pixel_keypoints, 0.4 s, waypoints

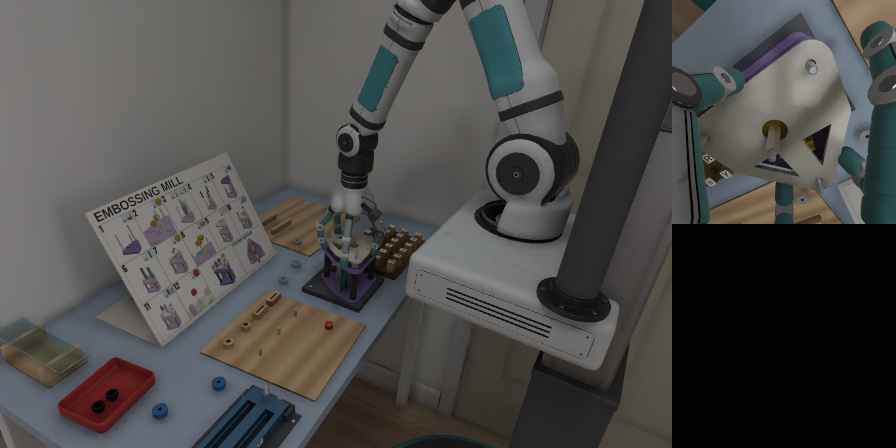R 33 44 1117, -5 89 46, -88 -25 39, 101, tips 0 -60 147, 89 -29 145, 33 47 147, -34 47 146, -90 -30 145. Base. Camera 686, 5 -88 -46

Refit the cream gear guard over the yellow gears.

R516457501538538499489517502t500498500i500500500m501502500r499502500l500500500
